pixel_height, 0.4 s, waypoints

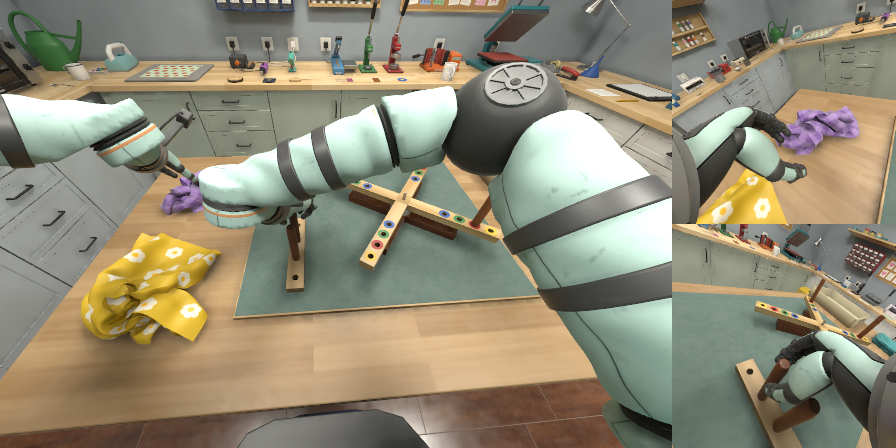R -86 344 337, -20 93 30, 82 -1 57, 30, tips 13 18 104, 20 60 106, 6 61 106. L -328 291 409, 19 90 40, 90 0 -43, 43, tips 12 -12 105, 20 -67 106, 5 -67 105. Base. Head -5 37. Camera 456, 1 73 68, 100 -2 0

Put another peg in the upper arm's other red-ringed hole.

R293216112500500501493t500504500i500493499m500494499 L182174164500500500501i500499500m500499500 B500500500 E500499
